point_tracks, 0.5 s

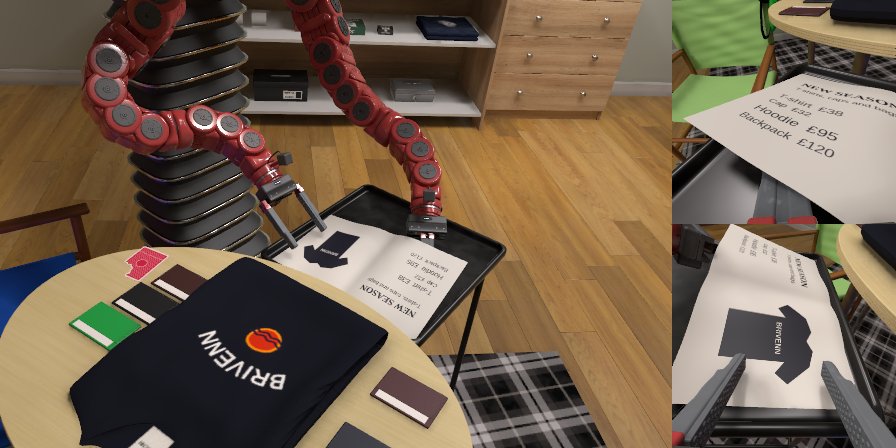R -63 22 1269, 58 81 -9, -67 40 -63, 80. L 187 113 1196, -5 90 -43, -100 -6 0, 0. Camera 1535, 6 -81 -58
0: (275.0, 188.9, 1.280)
1: (321.8, 224.1, 1.300)
2: (289.7, 243.0, 1.237)
10: (425.3, 225.2, 1.247)
11: (421.2, 277.7, 1.196)
12: (430.9, 278.3, 1.196)

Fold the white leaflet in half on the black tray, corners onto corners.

0: (269.8, 195.8, 1.299)
1: (316.1, 230.4, 1.319)
2: (284.0, 249.3, 1.256)
10: (425.3, 225.4, 1.247)
11: (421.1, 278.0, 1.196)
12: (431.0, 278.6, 1.196)
